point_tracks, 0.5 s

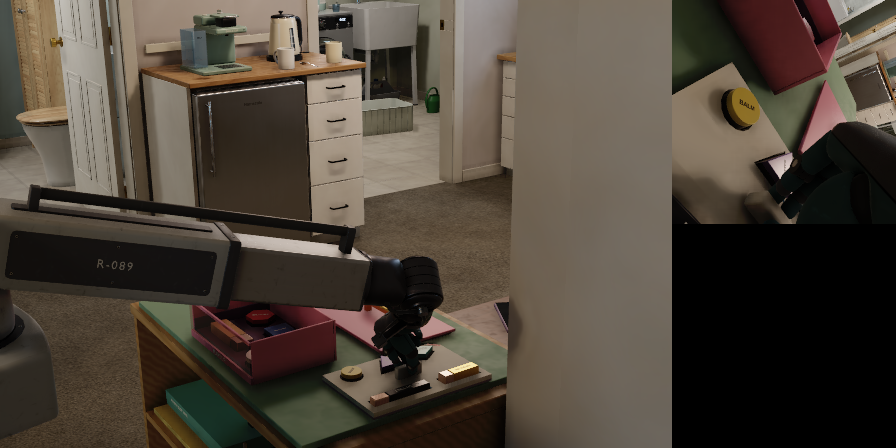R 118 235 1589, 34 82 47, -53 -25 81, 9, tips 15 36 122, 24 60 122, 6 60 122, -9 31 77, -18 32 69. Base. Camera 1554, -3 -95 -30
0: (383.5, 307.8, 1.533)
1: (411.0, 366.9, 1.577)
2: (401.0, 360.6, 1.601)
3: (0.015, 0.036, 0.122)
4: (0.024, 0.060, 0.122)
5: (0.006, 0.060, 0.122)
6: (-0.009, 0.031, 0.077)
7: (-0.018, 0.032, 0.069)
base: (0.000, 0.000, 0.000)

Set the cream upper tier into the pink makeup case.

0: (382.6, 292.2, 1.526)
1: (408.8, 351.1, 1.573)
2: (401.8, 346.8, 1.590)
3: (0.016, 0.049, 0.116)
4: (0.023, 0.053, 0.120)
5: (0.006, 0.054, 0.120)
6: (-0.009, 0.029, 0.070)
7: (-0.016, 0.030, 0.061)
